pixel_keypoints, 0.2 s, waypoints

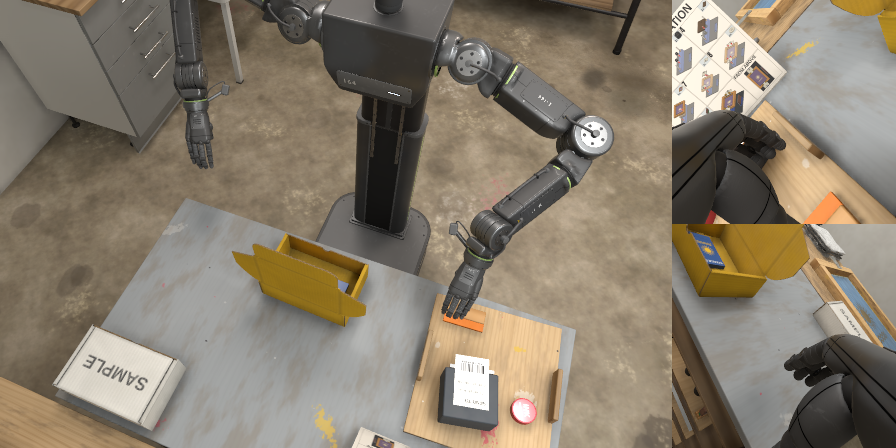R -340 -198 1378, 1 53 85, 8 85 -53, 81, tips 12 -11 103, 18 89 104, 3 89 105, -10 90 102, -24 87 86. L 280 171 1211, 2 52 85, 49 -75 45, 78, tips 12 6 104, 18 -84 105, 4 -85 105, -10 -85 102, -23 -85 87. Base. Camera 2109, -1 -53 -85

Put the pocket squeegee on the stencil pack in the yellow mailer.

R364343500375371499373409502t500500500i500499500m500500500r500500500l500500500 L639584511633587512624645507t500501500i500499500m500500500l500500500 B500500500
